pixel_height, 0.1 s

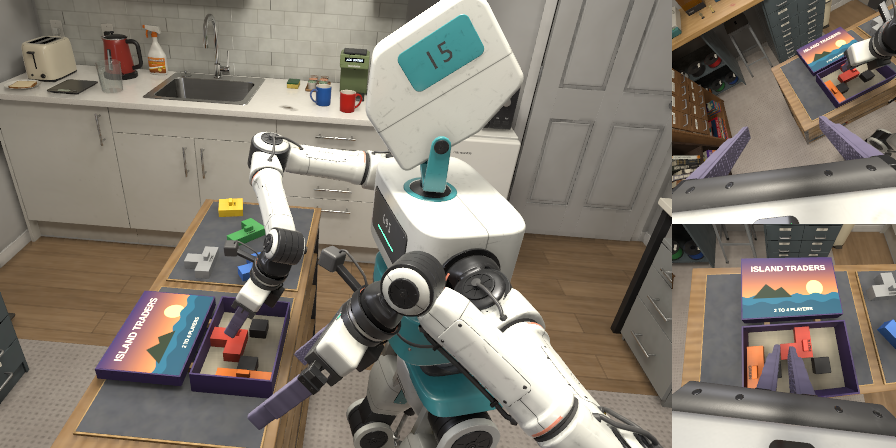R -178 739 793, -43 90 13, 29 0 96, 15. L -44 553 484, -58 81 12, 37 13 92, 128. Base. Camera 854, 3 51 86, 100 -5 0

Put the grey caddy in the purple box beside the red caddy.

R228310120500518500500 L283382301 B500500500
